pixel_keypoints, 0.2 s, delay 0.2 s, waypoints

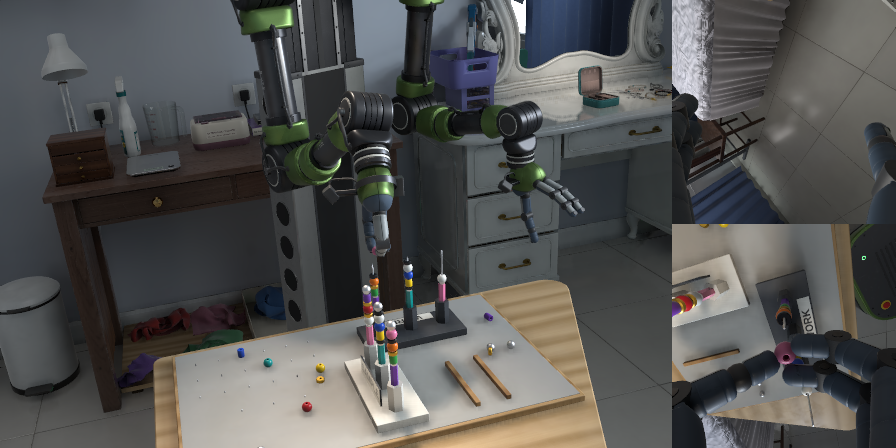R 74 51 1189, 9 92 37, -8 -37 93, 4, tips 0 -12 129, 12 13 131, -12 6 129. L 471 -2 1537, 45 86 -23, -34 40 85, 126, tips 0 75 145, 12 -74 147, -12 -74 147. Base. Camera 670, -9 -93 -37

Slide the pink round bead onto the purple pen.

R535451503541554504539547500t500502499i500495498m500501500 L687427500695517500735476500 B500500500
